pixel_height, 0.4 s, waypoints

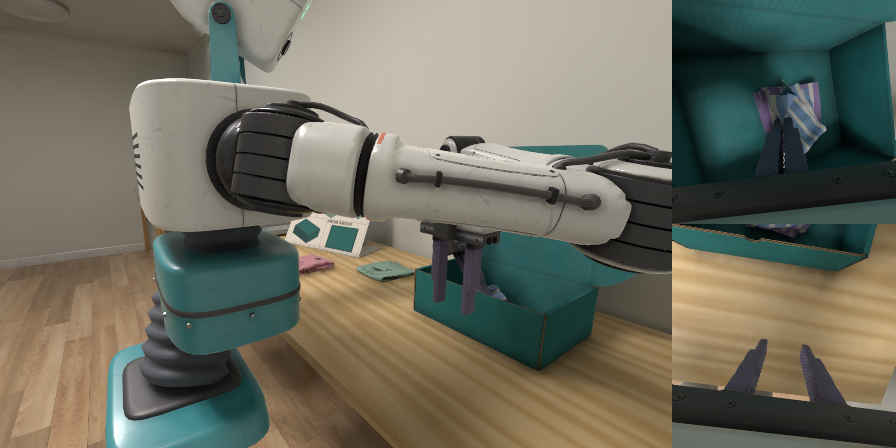R 211 259 579, 0 100 0, 56 0 -83, 50. L 364 339 797, 40 85 -34, 45 -50 -74, 3. Base. Camera 405, 0 20 98, 100 0 0

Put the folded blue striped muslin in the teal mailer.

R452300145 L477298047512499511503 B500500500
